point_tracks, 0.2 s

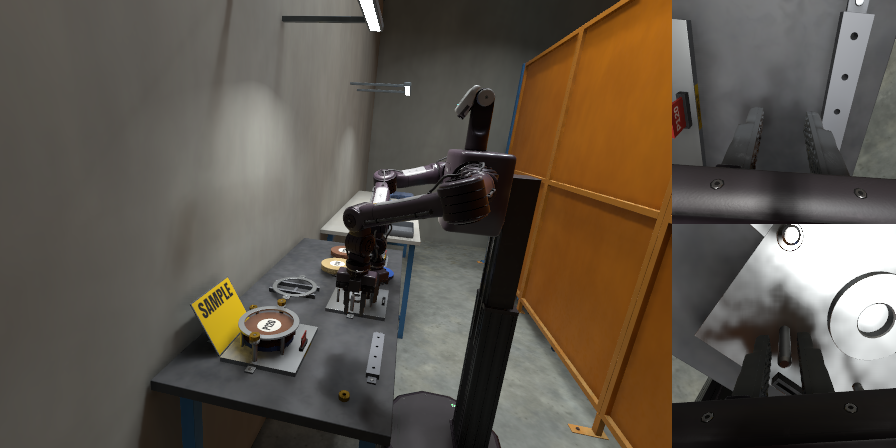R 131 273 1251, -7 97 25, -54 -25 80, 21. L 53 252 992, -7 96 26, 98 12 -18, 34. Base. Camera 624, 7 -96 -25
0: (373.6, 266.4, 1.221)
1: (373.8, 299.0, 1.235)
2: (366.8, 294.3, 1.268)
10: (356.3, 271.0, 0.960)
11: (362.0, 310.4, 0.987)
12: (343.9, 307.3, 0.996)
base: (0.000, 0.000, 0.000)

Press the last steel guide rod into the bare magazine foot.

0: (373.5, 266.3, 1.221)
1: (374.5, 299.5, 1.231)
2: (366.0, 293.8, 1.271)
10: (356.5, 270.9, 0.961)
11: (362.1, 310.3, 0.987)
12: (344.0, 307.2, 0.997)
